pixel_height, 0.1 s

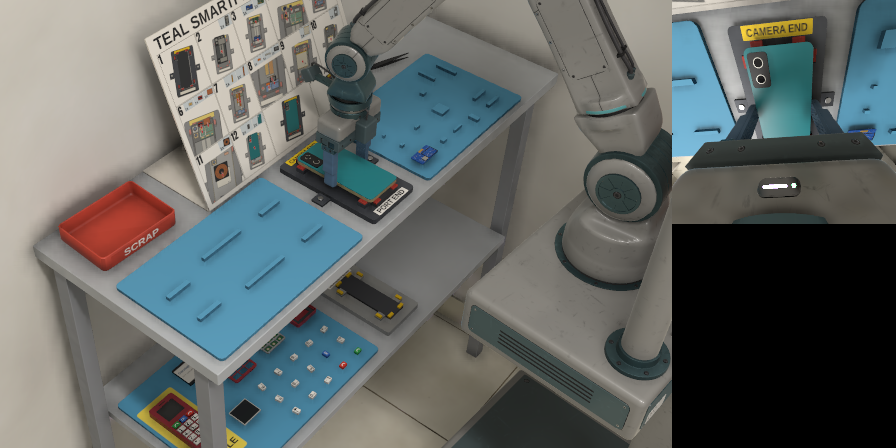R 58 1101 1300, 0 100 -1, 62 0 78, 74. Base. Camera 1134, 3 69 72, 100 -4 0

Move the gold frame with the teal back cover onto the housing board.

R346163037500500500491 B500500500
